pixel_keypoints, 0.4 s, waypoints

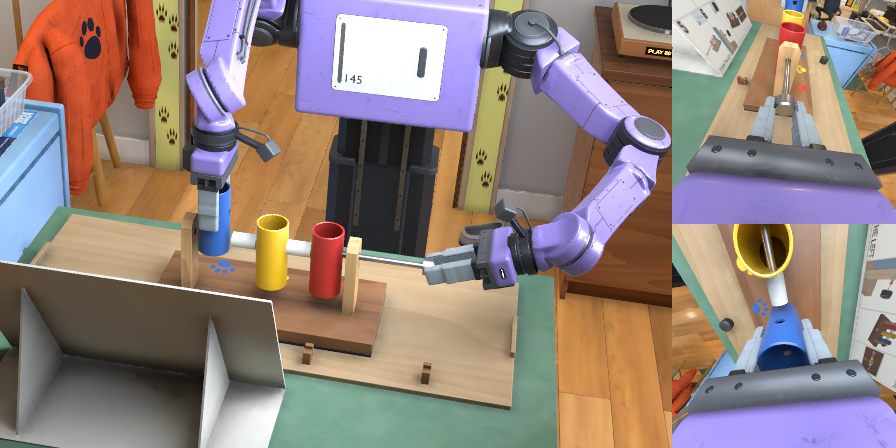R -188 -17 1713, -7 85 53, -17 51 -84, 48. L 151 68 1696, -94 18 30, 17 -50 85, 27. Base. Camera 1066, 7 -85 -52

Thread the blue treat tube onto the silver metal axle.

R379419514383504511373533516 L674544500599555498596575502 B500500500
